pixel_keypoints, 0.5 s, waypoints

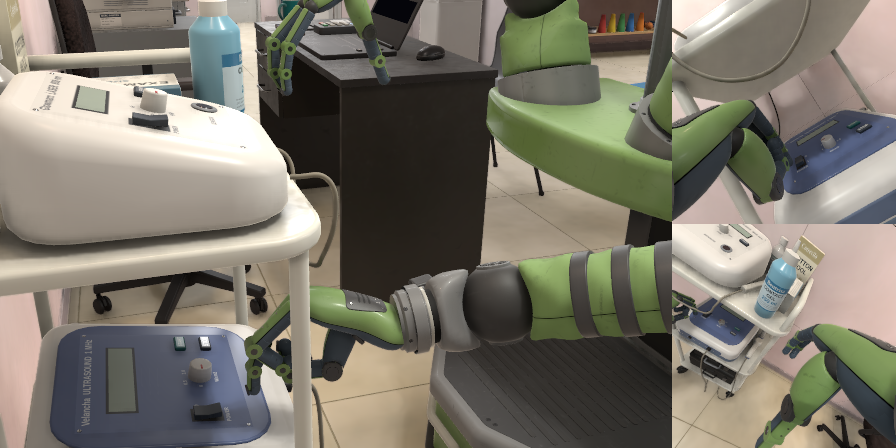R -1 -190 958, 1 92 39, -95 13 -29, 118, tips 15 -28 141, 23 110 144, 6 110 144. L -77 158 714, -71 68 17, 69 62 38, 0, tips 22 -48 91, 16 -41 144, 7 -34 81. Camera 1025, 0 -92 -39

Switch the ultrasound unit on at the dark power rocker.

R498146500547279500448290500 L475619501396746501381730500t501499500i500500500m500500500
